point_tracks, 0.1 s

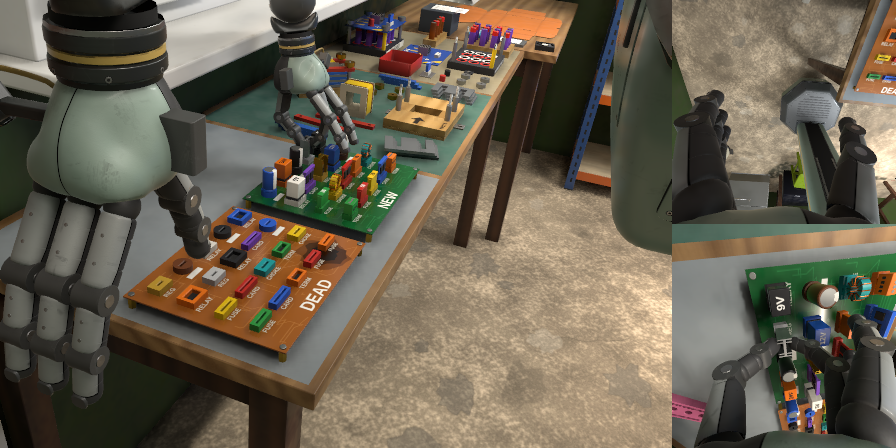R -51 -149 1087, 8 89 45, 91 11 -39, 9, tips 0 -14 144, 23 78 145, 0 13 146, -23 81 144. L -131 45 406, -8 86 51, 35 -45 82, 126, tips 0 76 145, 23 -74 147, 0 -74 147, -23 -74 147. Base. Camera 471, 8 -86 -51
0: (298.5, 68.2, 1.034)
1: (298.5, 136.9, 1.093)
2: (313.3, 137.9, 1.082)
3: (0.000, -0.014, 0.144)
4: (0.023, 0.078, 0.145)
5: (0.000, 0.013, 0.146)
6: (-0.023, 0.081, 0.144)
10: (114.8, 118.0, 0.346)
11: (194.3, 239.4, 0.466)
12: (52.0, 363.9, 0.346)
13: (0.000, 0.076, 0.145)
14: (0.023, -0.074, 0.147)
15: (0.000, -0.074, 0.147)
16: (-0.023, -0.074, 0.147)
base: (0.000, 0.000, 0.000)

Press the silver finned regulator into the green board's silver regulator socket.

0: (298.7, 71.7, 1.037)
1: (300.8, 140.1, 1.095)
2: (311.1, 140.8, 1.087)
3: (0.000, 0.016, 0.126)
4: (0.023, 0.077, 0.145)
5: (0.000, -0.030, 0.115)
6: (-0.023, 0.080, 0.144)
10: (115.7, 117.6, 0.346)
11: (194.8, 239.1, 0.466)
12: (52.7, 363.4, 0.347)
